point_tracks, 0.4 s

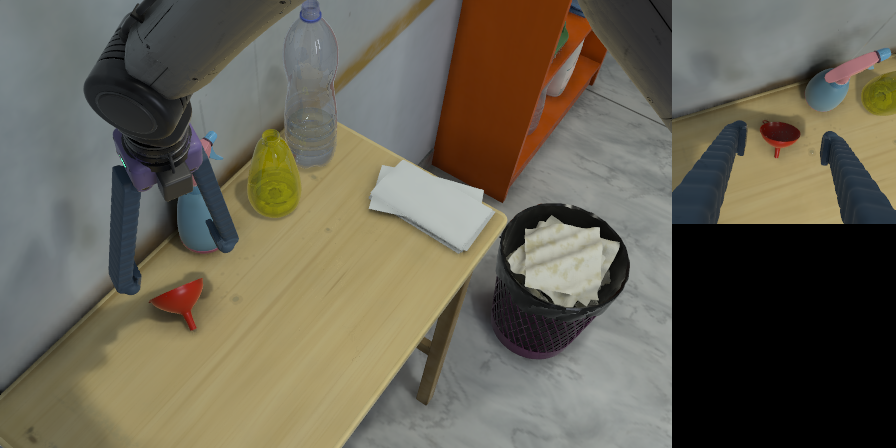R -220 41 1039, -13 42 90, 87 -39 31, 114. Camera 1028, 3 -59 -81
0: (168.3, 215.6, 0.932)
1: (127.4, 273.6, 1.019)
2: (218.9, 233.8, 1.060)

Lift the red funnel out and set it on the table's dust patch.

0: (167.6, 213.6, 0.930)
1: (126.1, 273.3, 1.016)
2: (219.8, 232.5, 1.059)
